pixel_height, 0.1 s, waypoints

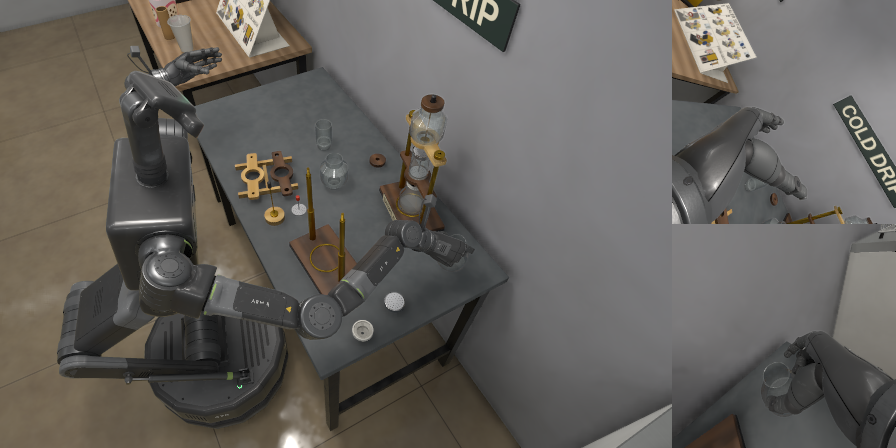R 339 1030 723, 40 71 58, 82 0 -57, 47, tips 15 5 124, 15 89 125, 6 44 74, -10 40 66, -21 39 60. L -371 770 1199, 99 -11 -8, -9 -7 -99, 96, tips 15 12 123, 21 -106 124, 4 -106 125, -13 -107 122, -28 -104 102. Base. Camera 1138, 0 79 61, 100 0 0

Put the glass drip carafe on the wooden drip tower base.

R456242095501499499491t500506500i500492500m501500500r500500500l500500499 L210060368500500500500 B500499500
